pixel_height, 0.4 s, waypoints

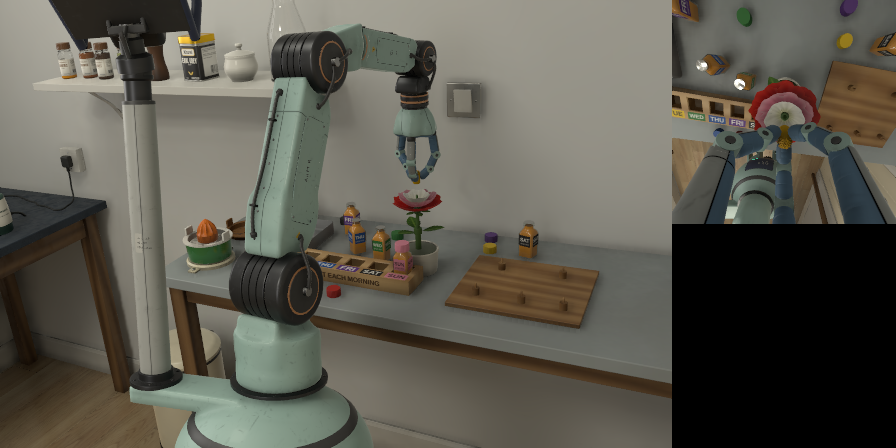R 143 468 1449, -1 100 -1, 66 0 -75, 10, tips 0 -12 145, 12 7 146, -11 7 146. Base. Camera 702, -3 37 93, 100 7 0

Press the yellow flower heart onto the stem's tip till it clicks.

R416176228500500500501t500520488i474485480m526485480 B500500500
